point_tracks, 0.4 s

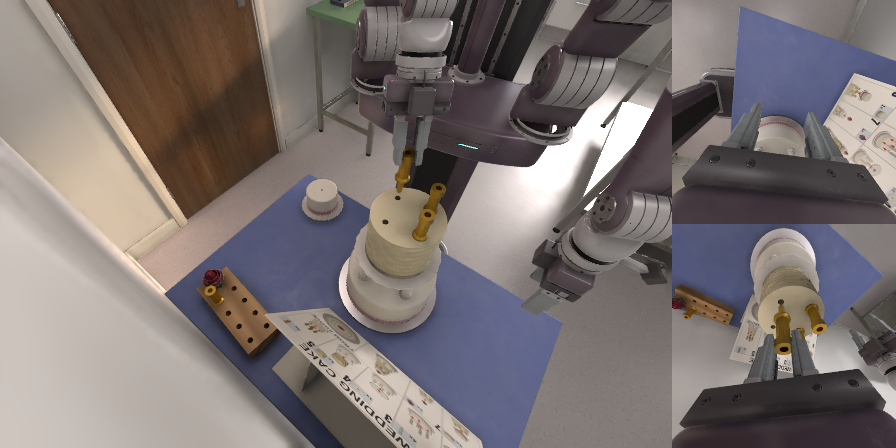R 121 -116 522, 0 83 56, 100 -1 1, 22. L 362 121 553, -1 60 80, -55 66 -51, 60. Base. Camera 765, 0 -60 -80
0: (417.0, 77.8, 0.455)
1: (394.0, 155.0, 0.522)
2: (419.0, 154.9, 0.522)
10: (578.6, 255.8, 0.458)
11: (531.0, 308.2, 0.533)
12: (540.9, 273.9, 0.573)
base: (0.000, 0.000, 0.000)

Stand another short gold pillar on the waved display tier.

0: (412.6, 97.7, 0.481)
1: (392.2, 168.7, 0.549)
2: (414.1, 168.6, 0.549)
10: (578.5, 255.9, 0.458)
11: (531.0, 308.3, 0.533)
12: (540.8, 274.0, 0.573)
